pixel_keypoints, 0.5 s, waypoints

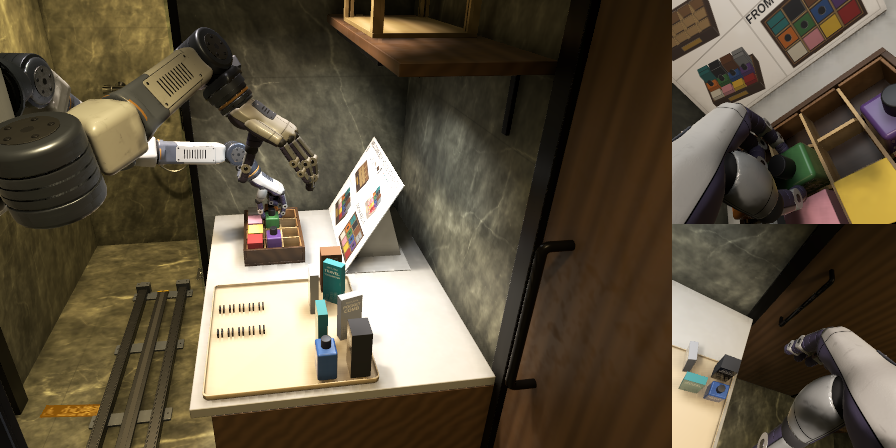R -101 -79 846, -1 88 47, 100 5 -6, 96, tips 15 -12 123, 21 106 124, 4 106 125, -13 107 122, -28 104 102. L -197 -29 1528, -5 89 46, -98 4 -19, 23, tips 16 -20 124, 16 -71 125, 7 -45 63, -10 -43 55, -22 -42 50. Base. Camera 772, 1 -88 -47

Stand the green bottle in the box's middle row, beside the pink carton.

R437326500 L435431500427485499444484501t500505500i500495500m500500500r500500500l500500500
